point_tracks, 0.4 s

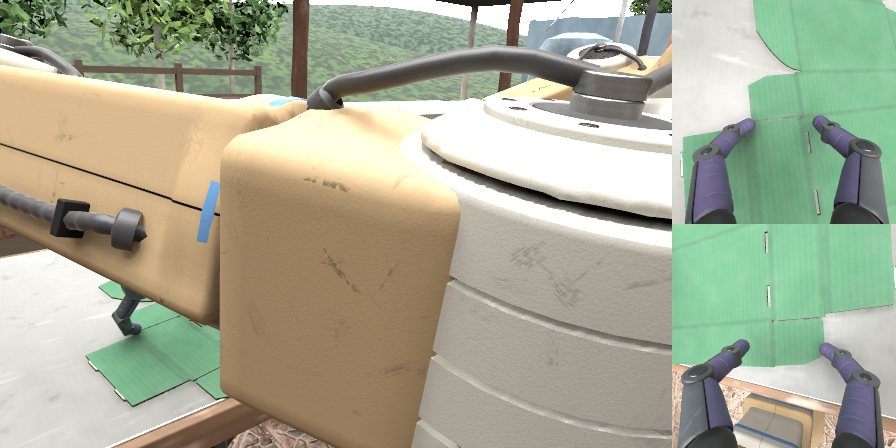R 69 110 778, -48 79 38, 70 8 71, 82, tips 0 -49 146, 0 50 147. L -255 130 695, -22 62 76, 73 -41 54, 67, tips 0 42 146, 0 -42 147. Base. Camera 1183, 4 -95 -32
0: (416.7, 232.9, 0.733)
1: (356.3, 290.2, 0.742)
2: (395.6, 289.1, 0.815)
3: (0.000, -0.049, 0.146)
4: (0.000, 0.050, 0.147)
10: (156.0, 266.7, 0.604)
11: (188.5, 296.4, 0.718)
12: (133.2, 326.7, 0.671)
13: (0.000, 0.042, 0.146)
14: (0.000, -0.042, 0.147)
base: (0.000, 0.000, 0.000)

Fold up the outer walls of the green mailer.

0: (464.9, 242.6, 0.700)
1: (403.4, 304.7, 0.707)
2: (441.8, 304.1, 0.776)
3: (0.000, -0.050, 0.146)
4: (0.000, 0.049, 0.147)
10: (188.1, 268.5, 0.587)
11: (227.5, 305.5, 0.694)
12: (173.6, 337.4, 0.652)
14: (0.000, -0.040, 0.147)
